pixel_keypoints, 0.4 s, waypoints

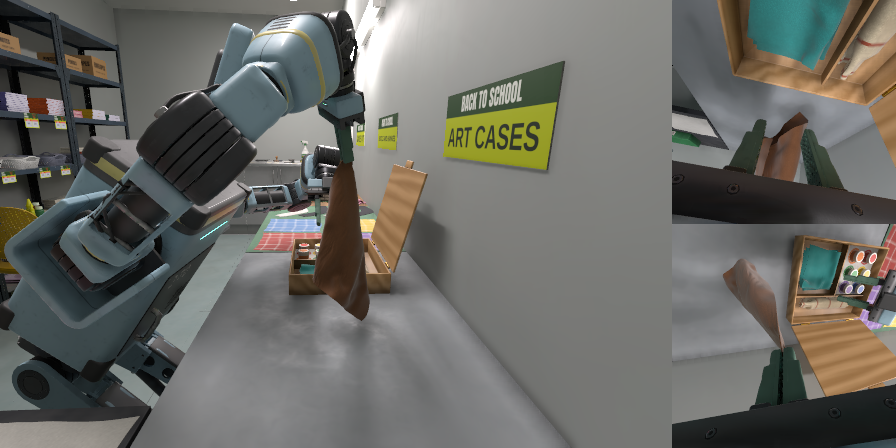R 21 -135 681, 17 80 58, -38 -49 78, 2. L -22 -9 950, 3 90 -44, 100 0 7, 40. Base. Camera 398, 2 -97 -23

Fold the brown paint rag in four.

R500312535509402543507396536 L490438504 B500500500
